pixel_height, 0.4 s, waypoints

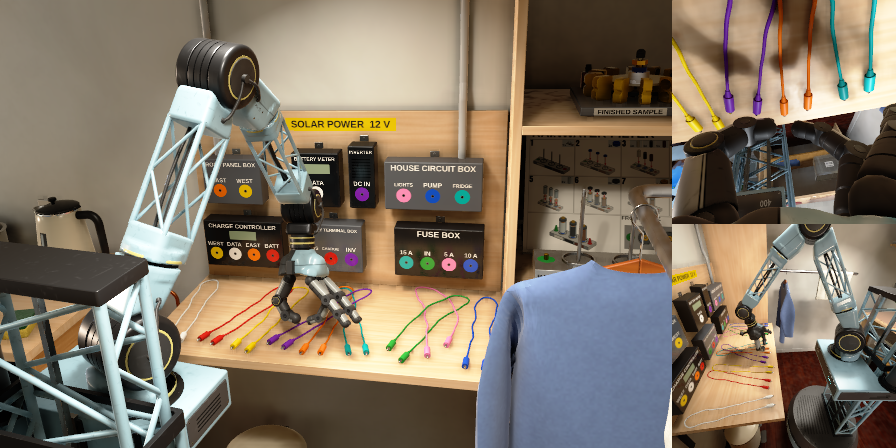R -115 770 1391, -3 94 -34, 90 -12 -41, 18, tips 0 -22 158, 30 125 157, 0 19 160, -30 125 157. Base. Camera 836, -2 35 94, 100 5 0

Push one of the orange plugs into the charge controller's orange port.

R304327054500500500499t500500500i500500500m500500500r500500500 B500500500
